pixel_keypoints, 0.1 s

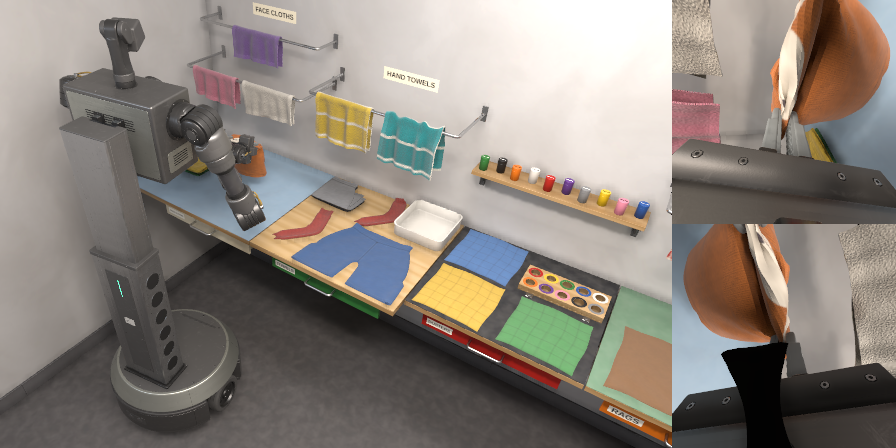R -342 -328 2230, 27 -26 93, 19 -93 -31, 8. L -460 -364 2276, 39 -23 89, -18 93 32, 8. Base. Camera 2112, 3 -80 -60

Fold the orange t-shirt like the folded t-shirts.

R406390501418387500418382502 L376376501393375500393371502 B500500500
